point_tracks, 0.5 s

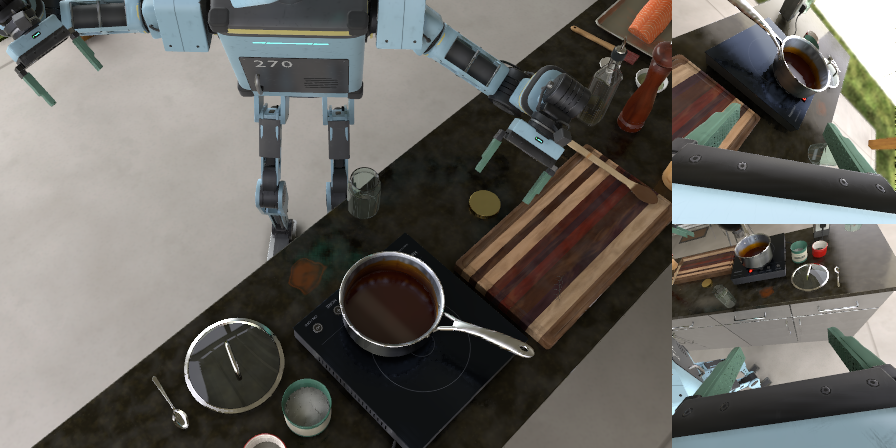R -527 -285 1380, 59 74 32, -63 67 -39, 110. L 348 -86 1416, -55 81 20, -84 -54 -10, 110. Camera 1421, 0 -52 -85
0: (28.7, 31.6, 1.342)
1: (97.3, 62.2, 1.405)
2: (47.0, 100.5, 1.354)
10: (539.0, 132.3, 1.392)
11: (478.0, 164.0, 1.409)
12: (529.3, 198.3, 1.422)

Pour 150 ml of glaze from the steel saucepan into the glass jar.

0: (28.6, 31.6, 1.342)
1: (97.2, 62.2, 1.406)
2: (46.9, 100.5, 1.355)
10: (512.1, 179.6, 1.382)
11: (451.8, 212.3, 1.409)
12: (502.2, 239.1, 1.444)
